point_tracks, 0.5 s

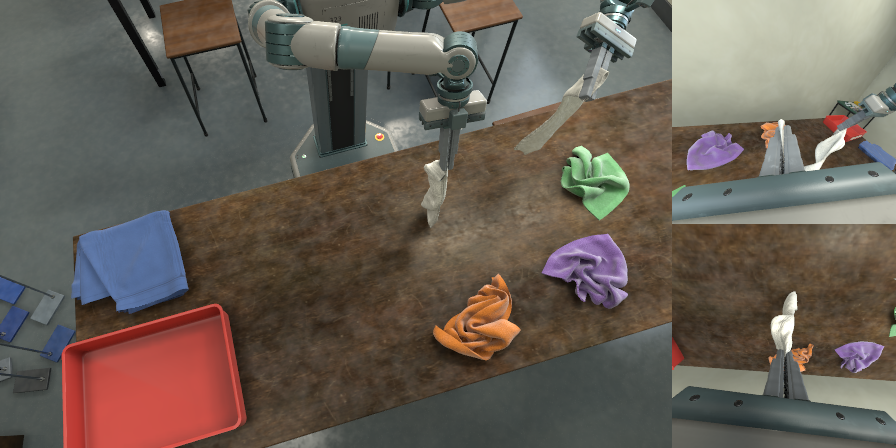R 257 -141 1011, 10 69 72, 98 -18 4, 3. L 579 -298 997, -35 94 -6, -88 -35 -33, 3. Base. Camera 1238, -4 -40 -91
0: (450.2, 117.9, 0.925)
1: (440.7, 163.2, 1.011)
2: (450.3, 161.5, 1.011)
10: (603.1, 45.6, 1.004)
11: (583.6, 91.0, 0.993)
12: (590.4, 95.4, 1.001)
base: (0.000, 0.000, 0.000)

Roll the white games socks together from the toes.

0: (432.5, 87.6, 0.862)
1: (422.7, 140.9, 0.941)
2: (434.3, 139.7, 0.941)
10: (603.3, 45.8, 1.004)
11: (584.2, 91.5, 0.993)
12: (590.2, 95.4, 1.000)
